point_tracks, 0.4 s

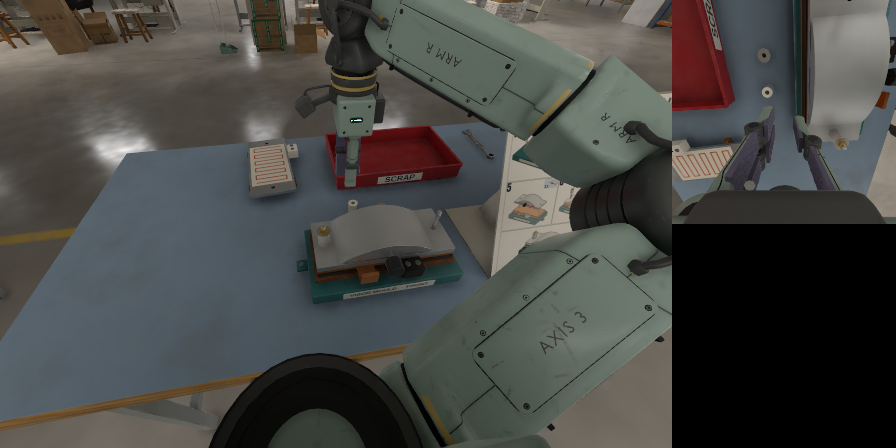R 24 -97 479, 0 67 74, 10 74 -67, 24. Base. Head -10 48. Camera 1285, 0 -67 -74
0: (351.2, 106.4, 0.389)
1: (346.5, 164.2, 0.493)
2: (349.7, 178.5, 0.464)
base: (0.000, 0.000, 0.000)
head: (-0.174, 0.836)

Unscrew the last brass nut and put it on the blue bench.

0: (342.1, 108.7, 0.359)
1: (349.3, 172.3, 0.458)
2: (331.1, 182.9, 0.438)
